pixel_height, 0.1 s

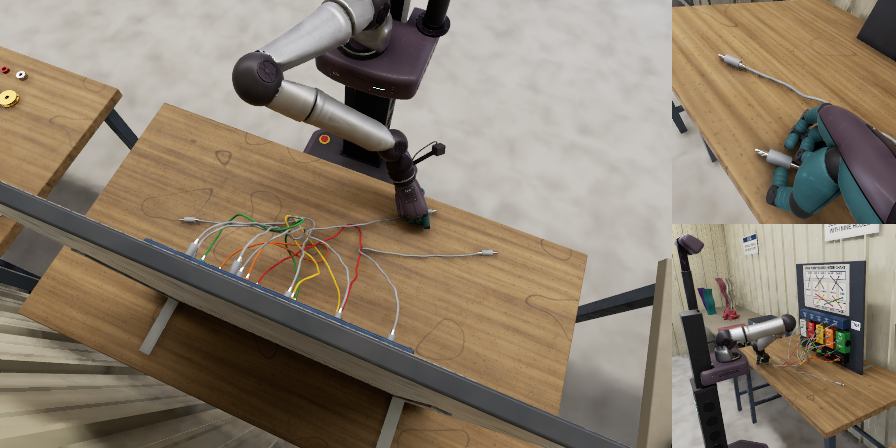R 243 996 424, 39 92 5, 13 0 -99, 13, tips 17 27 106, 17 67 108, 7 43 74, -10 41 66, -21 39 60. Base. Camera 998, 0 93 37, 100 0 0

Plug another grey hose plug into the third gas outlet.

R423213000500500499500t500499500i500500500m500500500r500500500l500500500
